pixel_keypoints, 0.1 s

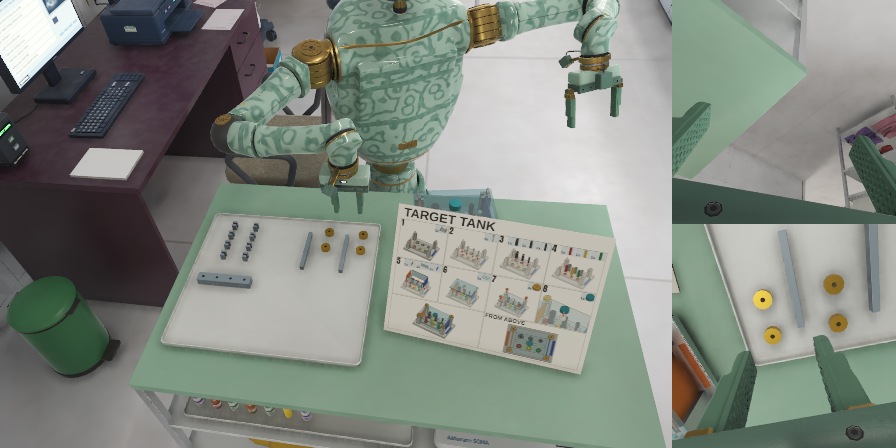R 30 -40 1280, 10 68 72, -98 -5 18, 46. L 638 -265 1310, 18 89 41, 96 -26 14, 110. Base. Camera 1056, -8 -68 -73

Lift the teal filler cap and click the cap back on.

R523415500540474497514468502 L755267500 B500500500
